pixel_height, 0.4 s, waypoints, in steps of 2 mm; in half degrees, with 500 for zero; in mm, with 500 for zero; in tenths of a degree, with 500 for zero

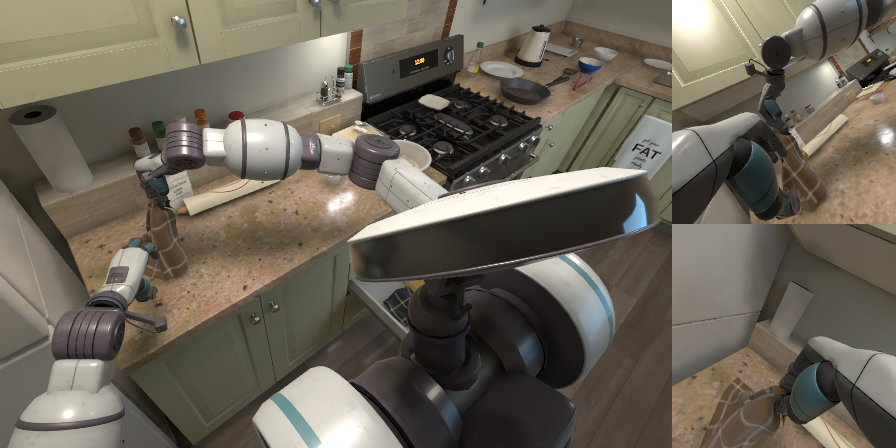R -452 644 721, -16 99 0, -80 -13 59, 0, tips 23 45 154, 29 63 154, 11 62 156. L -402 681 503, -11 83 55, 15 56 -82, 62, tips 21 -17 153, 30 -99 155, 6 -99 155. Base. Camera 1796, 3 71 71, 100 -4 0

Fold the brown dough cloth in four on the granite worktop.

R163182604499496503500t503537484i500478489m497487493 L154269560518497504499t500500500i500500500m500500500 B500500500
